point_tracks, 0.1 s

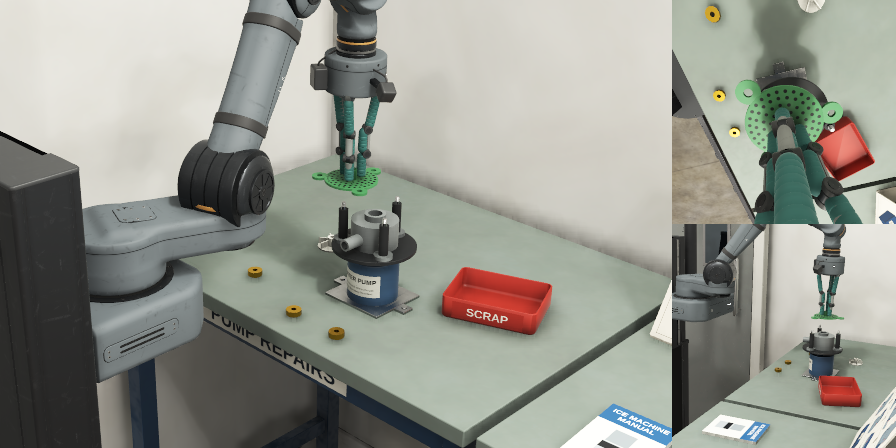R 26 -91 1856, -3 91 42, 26 -39 88, 16. Base. Camera 912, 2 -91 -42
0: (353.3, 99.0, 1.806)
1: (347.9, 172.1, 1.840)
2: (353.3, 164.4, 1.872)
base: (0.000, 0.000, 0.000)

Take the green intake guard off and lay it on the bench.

0: (323.4, 103.5, 1.845)
1: (319.1, 174.4, 1.881)
2: (324.1, 167.8, 1.909)
